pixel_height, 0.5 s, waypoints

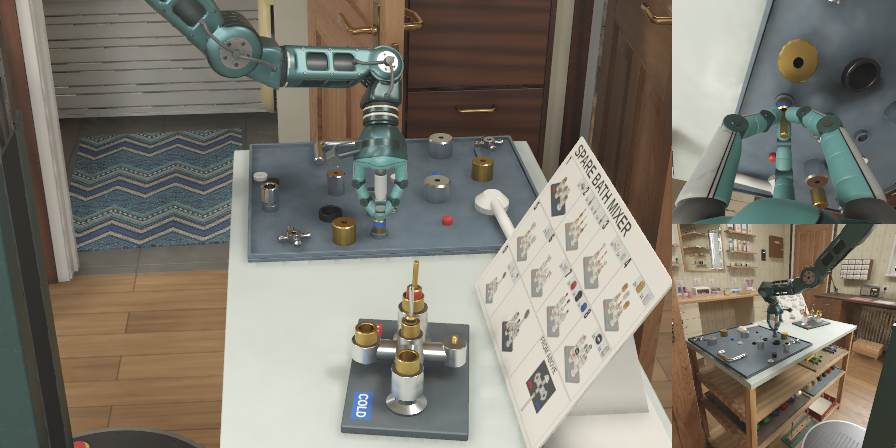R 69 896 1677, 0 100 0, 2 0 100, 5, tips 0 -11 153, 10 6 154, -9 5 154. Base. Camera 956, 0 48 88, 100 1 0

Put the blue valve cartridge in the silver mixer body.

R379204068500500500495t500506497i491494495m507496495 B500500500
